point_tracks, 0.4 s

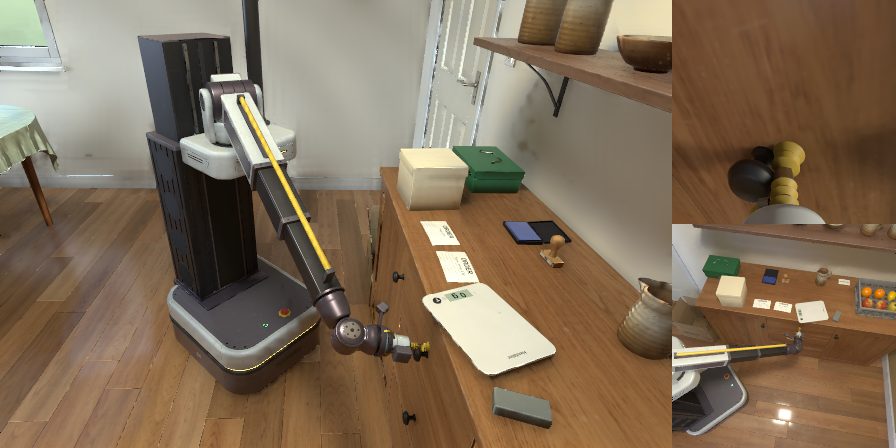R 213 285 928, 97 19 16, 24 -84 -48, 0. Camera 806, 3 -87 -50
0: (378.2, 339.9, 0.909)
1: (426.4, 350.3, 0.933)
2: (429.5, 344.2, 0.924)

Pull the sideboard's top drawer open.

0: (370.4, 343.2, 0.914)
1: (418.8, 353.3, 0.937)
2: (421.7, 347.3, 0.928)
